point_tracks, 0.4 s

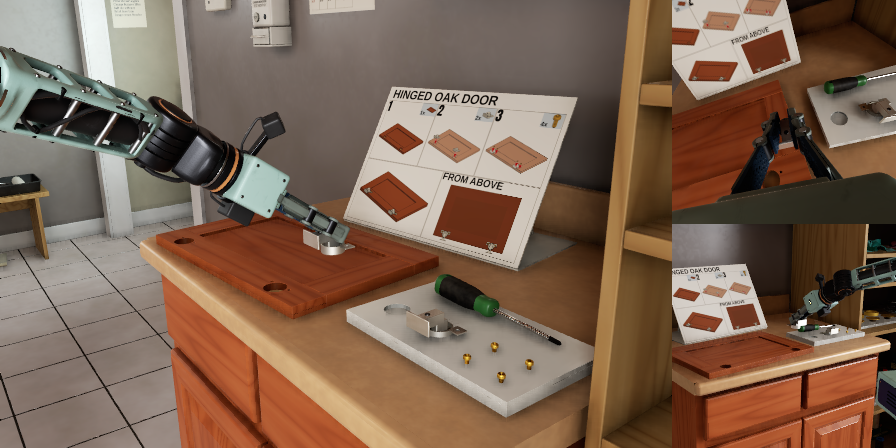R -9 6 896, 70 39 60, 56 22 -80, 15. Base. Camera 378, -3 -96 -29
0: (264.5, 191.7, 0.825)
1: (322.3, 224.5, 0.910)
2: (335.9, 229.9, 0.882)
base: (0.000, 0.000, 0.000)

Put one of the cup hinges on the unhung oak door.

0: (219.1, 181.8, 0.887)
1: (276.9, 213.8, 0.972)
2: (286.1, 217.5, 0.951)
